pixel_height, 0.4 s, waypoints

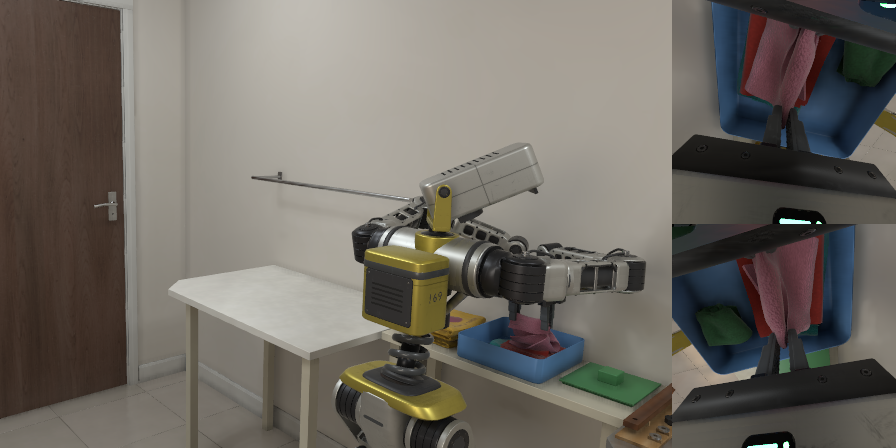R 621 530 1638, 6 100 6, 74 -9 67, 13. L 552 529 1714, 7 100 6, -74 9 -67, 8. Base. Camera 649, 1 16 99, 100 -4 0

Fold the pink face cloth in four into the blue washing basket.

R549304176504501495497 L517295177506500495499 B500500500
